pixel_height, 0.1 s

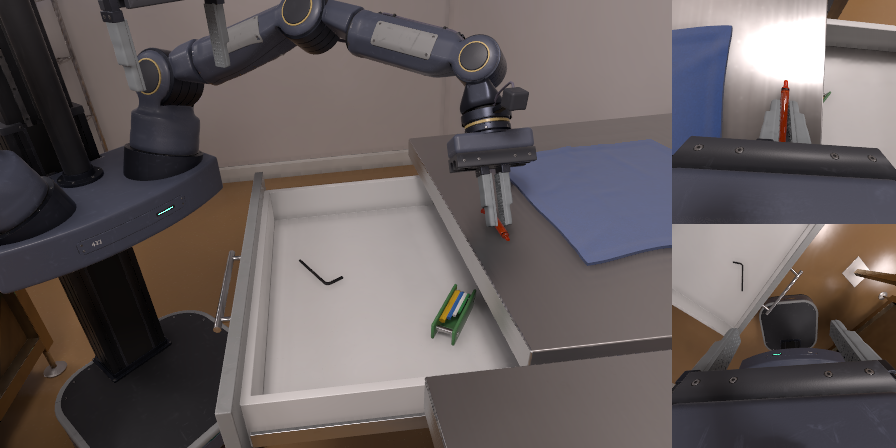R -196 123 582, 0 100 0, -65 0 -76, 110. L 205 357 573, 4 82 -57, -100 0 -7, 9. Camera 516, -4 52 85, 100 7 0

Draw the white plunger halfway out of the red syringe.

R180067393500500500500 L496216159500500500491
